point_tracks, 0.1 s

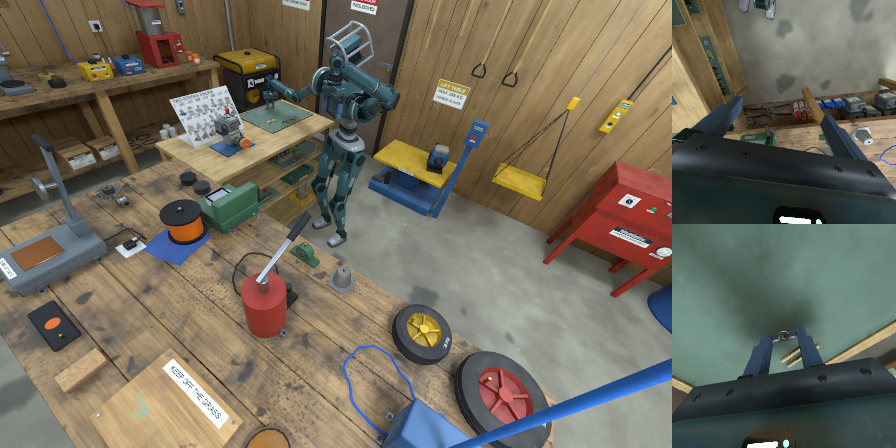R -543 -970 2324, -13 71 69, -88 23 -41, 35. L -22 -530 1313, -12 71 69, 56 62 -54, 110. Base. Camera 1887, 12 -71 -69
0: (269.1, 91.2, 2.242)
1: (272.8, 106.0, 2.336)
2: (266.3, 106.4, 2.313)
10: (333.3, 83.0, 1.230)
11: (338.2, 115.8, 1.278)
12: (322.8, 104.6, 1.348)
base: (0.000, 0.000, 0.000)

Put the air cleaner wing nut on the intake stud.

0: (269.1, 86.7, 2.217)
1: (272.3, 101.9, 2.309)
2: (267.0, 102.2, 2.291)
10: (333.4, 83.0, 1.230)
11: (338.3, 115.9, 1.278)
12: (322.9, 104.6, 1.348)
